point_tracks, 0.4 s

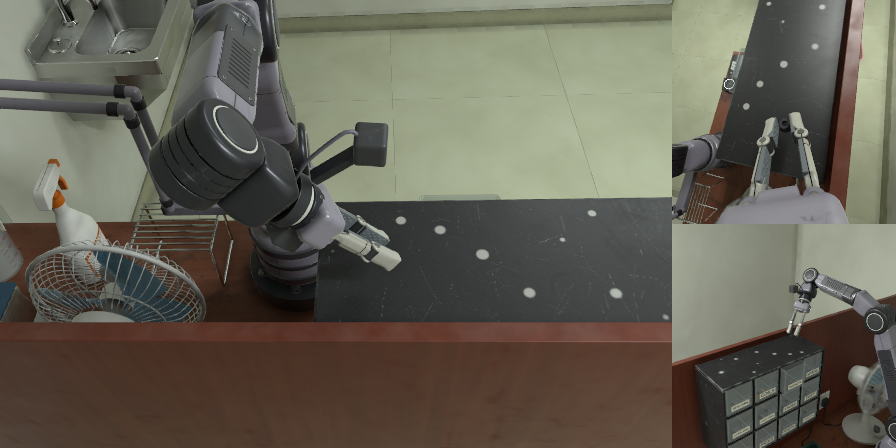R 38 21 547, 64 34 69, 35 67 -66, 14. Camera 488, -6 -63 -78
0: (285.9, 197.0, 0.464)
1: (369.5, 232.9, 0.558)
2: (384.3, 258.7, 0.536)

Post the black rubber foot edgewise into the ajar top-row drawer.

0: (343.6, 147.8, 0.461)
1: (393.6, 211.4, 0.560)
2: (406.8, 223.1, 0.548)
